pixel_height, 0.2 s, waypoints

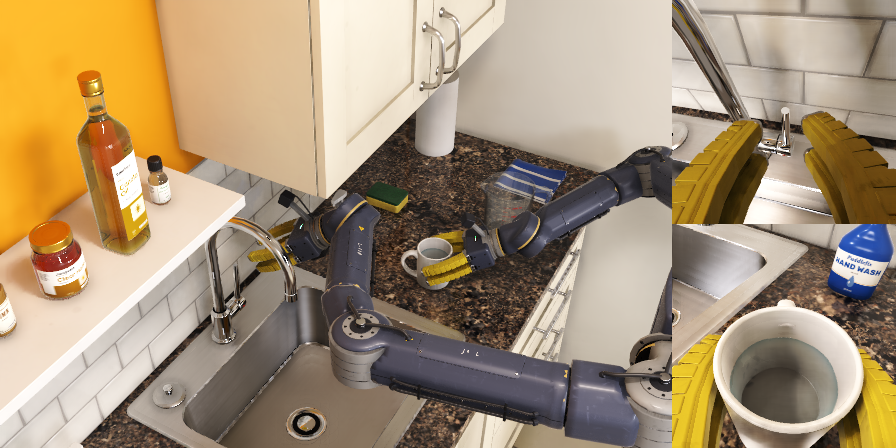R 179 1280 1447, -91 40 8, 9 1 100, 74. L -182 1133 1317, -82 53 22, 26 0 97, 29. Camera 1335, -1 63 78, 100 2 0

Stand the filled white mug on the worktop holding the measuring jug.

R425262053500500500489 L259253202500500500499
